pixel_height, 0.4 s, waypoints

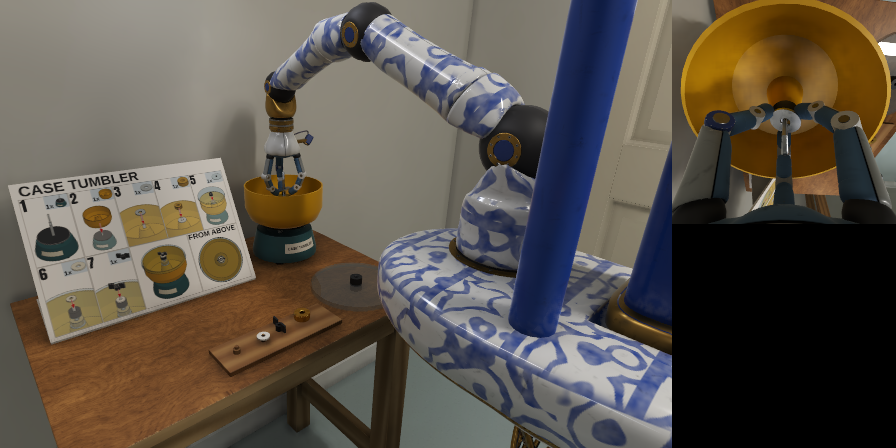R -127 331 1085, 1 100 1, 28 0 -96, 28, tips 0 -22 146, 19 11 146, -20 11 145. Base. Camera 510, 1 36 93, 100 -3 0

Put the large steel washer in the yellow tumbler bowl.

R282192167500500500506t500497500i503502500m498501501 B500500500
